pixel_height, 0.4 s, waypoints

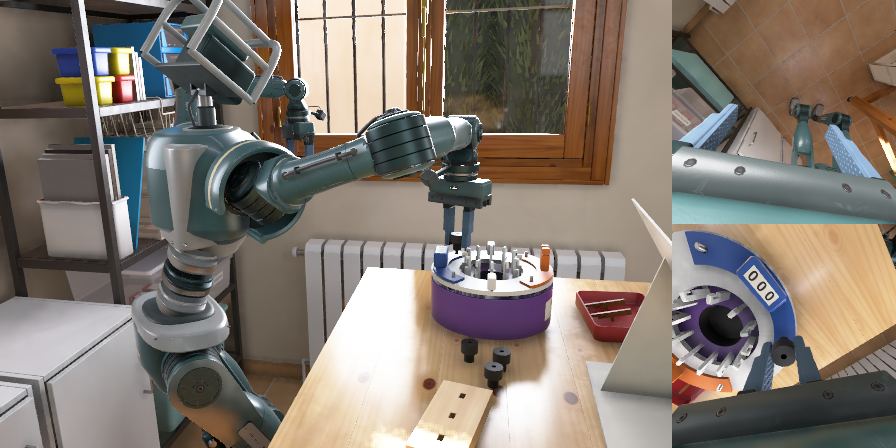R 227 341 1080, -1 100 -1, -77 0 64, 25. L -111 278 1650, 0 100 0, 48 0 -88, 110. Base. Camera 465, -1 27 96, 100 3 0

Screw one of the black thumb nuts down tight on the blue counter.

R456240120500500500493 L299163186 B500500500
